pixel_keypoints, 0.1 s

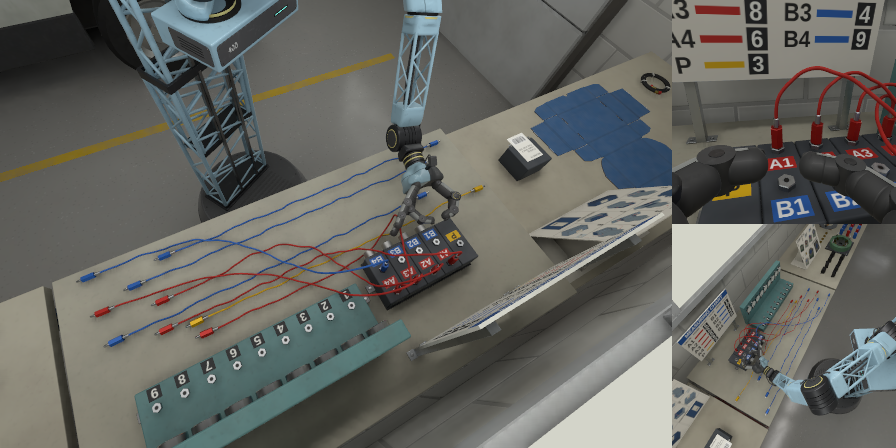R 283 -9 891, 29 91 -31, -96 25 -14, 23, tips 0 -24 158, 30 124 157, 0 22 160, -30 123 158. Base. Camera 907, 6 -44 -89

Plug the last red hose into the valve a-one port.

R588422494608478499590483505t500500500i500500500m500500500r500502498 B500500500
